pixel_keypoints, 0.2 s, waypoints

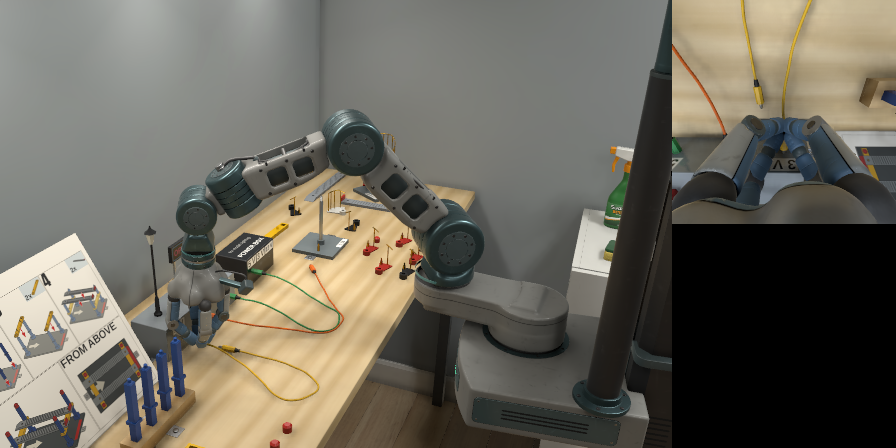R -255 210 1304, -7 90 43, -92 11 -37, 3, tips 0 -9 159, 9 0 159, 0 13 156, -14 0 156. Base. Camera 780, 2 -91 -41

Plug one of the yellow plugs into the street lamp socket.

R361579503365661502356663503t500527482i464500471m500471479r530500479
